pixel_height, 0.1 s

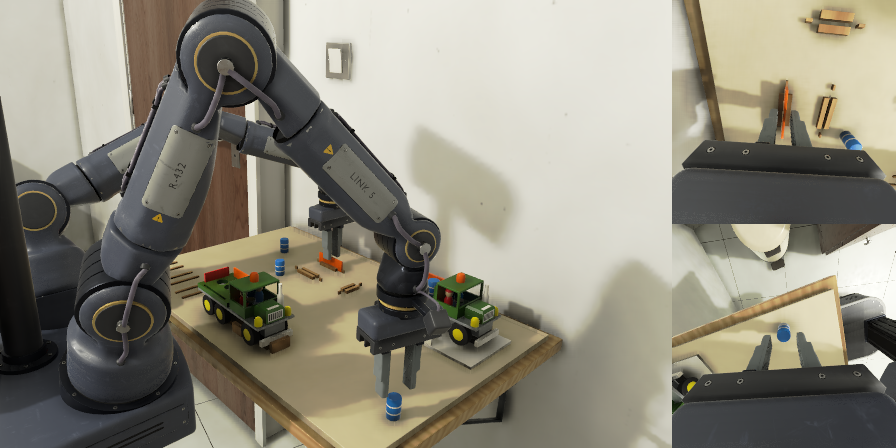R 96 459 647, 0 100 0, -89 0 -46, 36. L 2 481 1187, 0 100 0, -74 0 -67, 18. Base. Camera 531, 1 33 95, 100 -2 0

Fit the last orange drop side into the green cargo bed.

R395382072 L330253047500500500500 B500500500
